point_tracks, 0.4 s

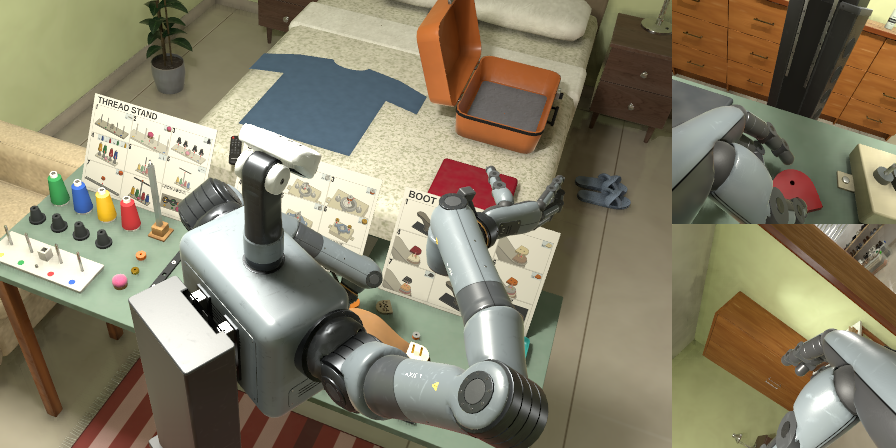R 335 -79 1262, 25 -68 68, 97 23 -13, 96, tips 17 -13 122, 29 106 123, 6 107 125, -18 107 121. L -86 277 1838, -78 44 45, -8 -78 63, 21, tips 17 -20 123, 26 -72 125, 6 -44 75, -13 -40 67. Base. Camera 1498, 6 -73 -69
0: (518.3, 224.6, 1.180)
1: (490.9, 171.2, 1.269)
2: (556.1, 185.5, 1.254)
3: (0.017, -0.013, 0.122)
4: (0.029, 0.106, 0.123)
5: (0.006, 0.107, 0.125)
6: (-0.018, 0.107, 0.121)
10: (338.2, 312.4, 1.784)
11: (301.6, 323.1, 1.851)
12: (302.3, 337.0, 1.825)
13: (0.017, -0.020, 0.123)
14: (0.026, -0.072, 0.125)
15: (0.006, -0.044, 0.075)
16: (-0.013, -0.040, 0.067)
base: (0.000, 0.000, 0.000)

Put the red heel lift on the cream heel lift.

0: (518.8, 224.8, 1.180)
1: (491.4, 171.4, 1.269)
2: (556.6, 185.7, 1.254)
10: (336.3, 315.8, 1.789)
11: (299.6, 326.3, 1.855)
12: (300.4, 340.2, 1.830)
14: (0.026, -0.072, 0.124)
16: (-0.013, -0.040, 0.066)
